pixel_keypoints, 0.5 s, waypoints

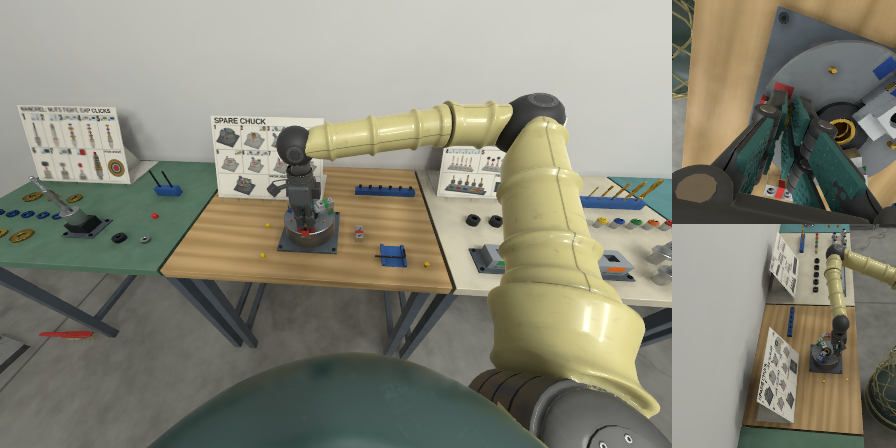R -89 -9 662, 0 71 70, 6 -70 71, 7. Base. Head -15 45. Camera 1427, 0 -71 -71

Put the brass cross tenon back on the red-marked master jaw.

R465443500468501492470487508 B500500500 E501500
